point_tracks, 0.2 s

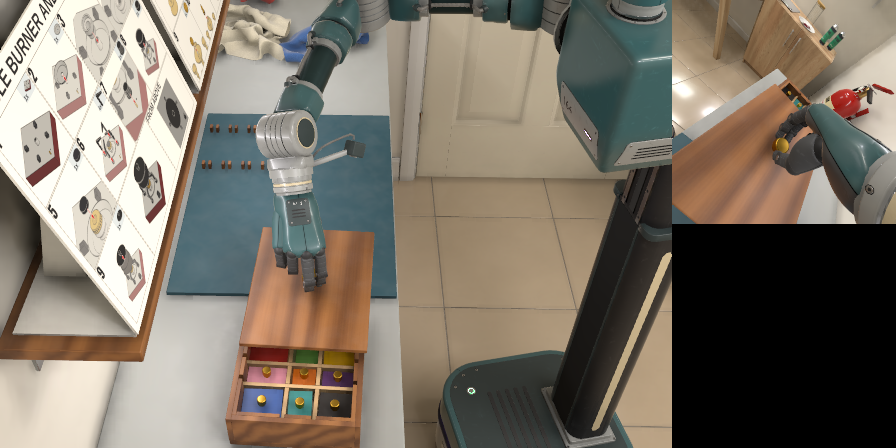R -39 77 1237, 1 72 69, 17 68 -71, 18, tips 15 31 124, 24 63 125, 6 65 125, -9 40 60, -19 36 59. Base. Camera 1043, 0 -72 -70
0: (307.6, 216.1, 1.155)
1: (308.4, 263.1, 1.251)
2: (312.0, 280.6, 1.224)
3: (0.015, 0.031, 0.124)
4: (0.024, 0.063, 0.125)
5: (0.006, 0.065, 0.125)
6: (-0.009, 0.040, 0.060)
7: (-0.019, 0.036, 0.059)
base: (0.000, 0.000, 0.000)

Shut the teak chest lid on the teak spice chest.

0: (302.5, 242.5, 1.110)
1: (303.8, 292.8, 1.201)
2: (306.1, 304.2, 1.184)
3: (0.018, 0.058, 0.113)
4: (0.022, 0.049, 0.120)
5: (0.006, 0.051, 0.119)
7: (-0.018, 0.036, 0.059)
